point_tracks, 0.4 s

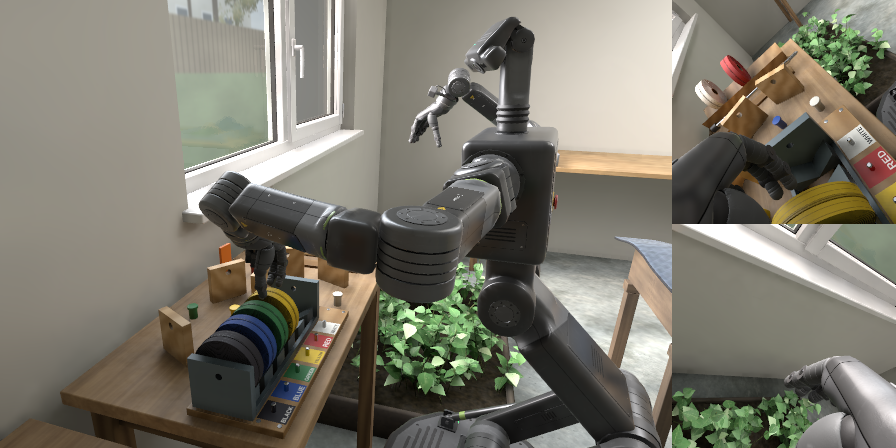R 304 -281 1516, -1 95 33, -63 -26 73, 96, tips 15 -12 123, 21 106 124, 4 106 125, -13 107 122, -28 104 102. L -126 115 834, -5 93 36, -28 33 -90, 35, tips 15 -22 125, 24 -71 126, 6 -72 126, -10 -41 60, -22 -40 55. Base. Camera 534, 1 -94 -33
0: (427.0, 104.3, 1.477)
1: (437.8, 142.8, 1.474)
2: (411.4, 138.6, 1.559)
3: (0.015, -0.012, 0.123)
4: (0.021, 0.106, 0.124)
5: (0.004, 0.106, 0.125)
6: (-0.013, 0.107, 0.122)
7: (-0.028, 0.104, 0.102)
10: (267.5, 224.6, 0.791)
11: (261.6, 291.0, 0.809)
12: (273.8, 277.8, 0.858)
13: (0.015, -0.022, 0.125)
14: (0.024, -0.071, 0.126)
15: (0.006, -0.072, 0.126)
16: (-0.010, -0.041, 0.060)
17: (-0.022, -0.040, 0.055)
base: (0.000, 0.000, 0.000)

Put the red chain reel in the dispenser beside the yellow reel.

10: (281.0, 198.7, 0.859)
11: (276.7, 261.1, 0.873)
12: (281.5, 250.1, 0.925)
14: (0.023, -0.071, 0.126)
15: (0.006, -0.071, 0.126)
16: (-0.010, -0.041, 0.066)
17: (-0.021, -0.039, 0.060)
